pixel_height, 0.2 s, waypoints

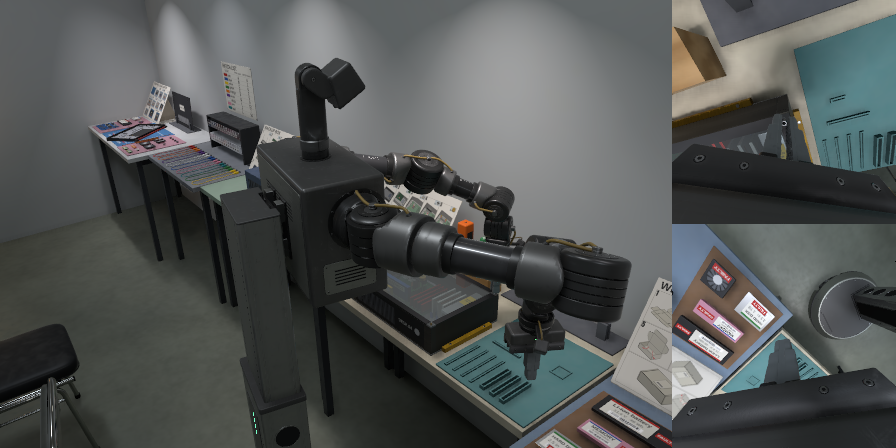R 363 823 962, 0 100 0, -100 0 -4, 0. L 426 933 1486, 0 100 0, 7 0 -100, 8. Base. Camera 1054, -3 42 91, 100 7 0

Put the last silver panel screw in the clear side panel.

R529372231 L494287119500500500492 B500500500
